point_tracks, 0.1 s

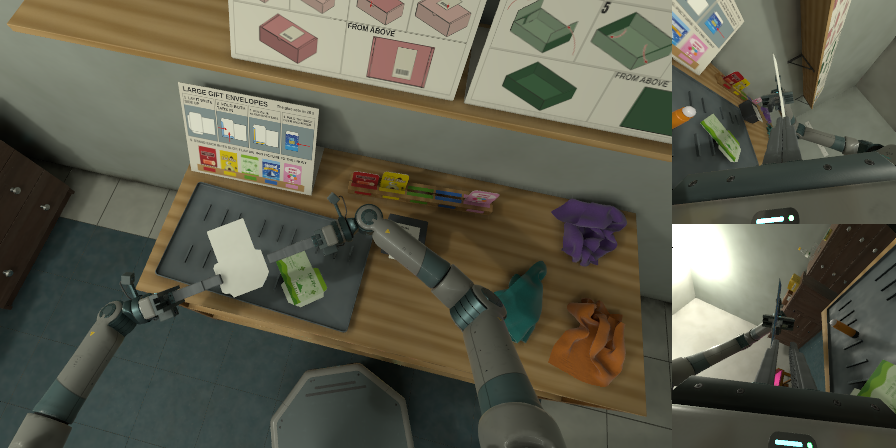R -157 84 943, -93 36 -3, -3 2 100, 20. L -291 138 914, 93 -36 3, 2 -1 -100, 0. Base. Camera 1131, 1 -36 -93
0: (317.1, 238.7, 0.947)
1: (271.8, 256.6, 0.923)
2: (273.9, 255.4, 0.963)
10: (170.4, 297.0, 0.911)
11: (215.4, 279.7, 0.904)
12: (217.8, 278.6, 0.924)
base: (0.000, 0.000, 0.000)

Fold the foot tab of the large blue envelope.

0: (313.4, 239.6, 0.945)
1: (268.2, 257.6, 0.925)
2: (270.1, 256.5, 0.957)
10: (170.4, 297.1, 0.911)
11: (215.3, 279.7, 0.904)
12: (217.7, 278.6, 0.924)
